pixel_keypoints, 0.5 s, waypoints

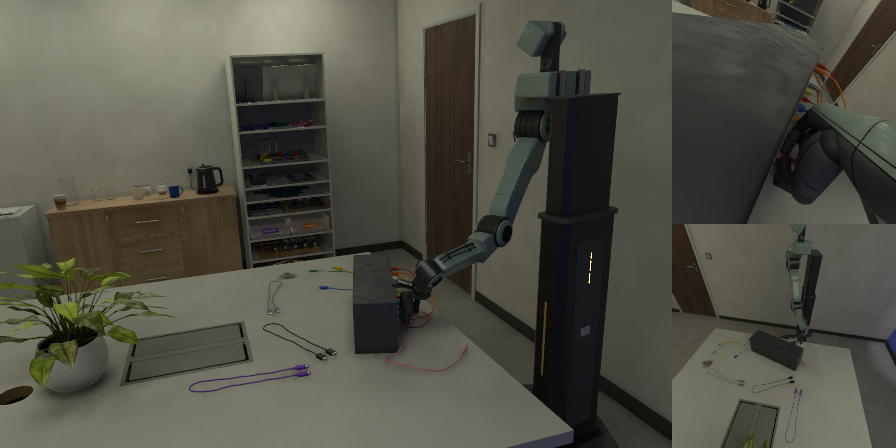R 230 336 1745, -17 95 24, 0 -25 97, 0, tips 22 44 129, 25 65 131, 8 54 77, -13 52 68. Base. Camera 1574, -5 -96 -26

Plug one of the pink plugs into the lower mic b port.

R570596500563646500562642500t505528481i506473478m500500499r500500500 B500500500
